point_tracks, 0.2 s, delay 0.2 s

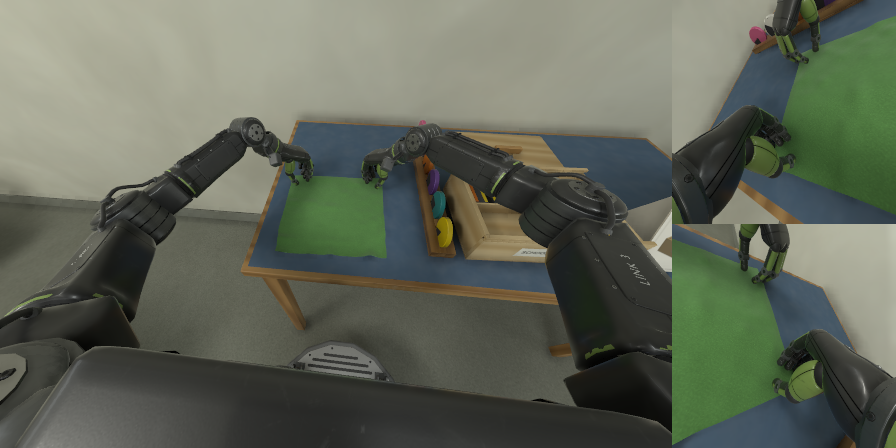R 116 -133 712, -1 58 81, -69 -59 42, 20, tips 14 29 124, 21 64 126, 4 64 125, -12 65 121, -28 67 109. L -110 -143 719, 3 59 81, -83 47 -31, 20, tips 15 -29 124, 21 -65 126, 4 -64 126, -13 -65 121, -28 -67 109. Base. Camera 512, 0 -59 -81
0: (377.7, 149.1, 0.614)
1: (376.4, 184.5, 0.703)
2: (366.7, 178.0, 0.720)
3: (0.014, 0.029, 0.124)
4: (0.021, 0.064, 0.126)
5: (0.004, 0.064, 0.125)
6: (-0.012, 0.065, 0.121)
7: (-0.028, 0.067, 0.109)
10: (294.0, 145.9, 0.622)
11: (295.1, 180.9, 0.712)
12: (306.1, 175.8, 0.725)
13: (0.015, -0.029, 0.124)
14: (0.021, -0.065, 0.126)
15: (0.004, -0.064, 0.126)
16: (-0.013, -0.065, 0.121)
17: (-0.028, -0.067, 0.109)
base: (0.000, 0.000, 0.000)

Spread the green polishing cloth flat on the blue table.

0: (378.0, 148.9, 0.616)
1: (376.6, 184.3, 0.705)
2: (367.1, 177.9, 0.721)
4: (0.022, 0.065, 0.126)
5: (0.004, 0.064, 0.126)
10: (294.1, 145.5, 0.624)
11: (295.3, 180.4, 0.715)
12: (306.2, 175.3, 0.727)
13: (0.014, -0.030, 0.124)
14: (0.021, -0.064, 0.125)
16: (-0.013, -0.065, 0.122)
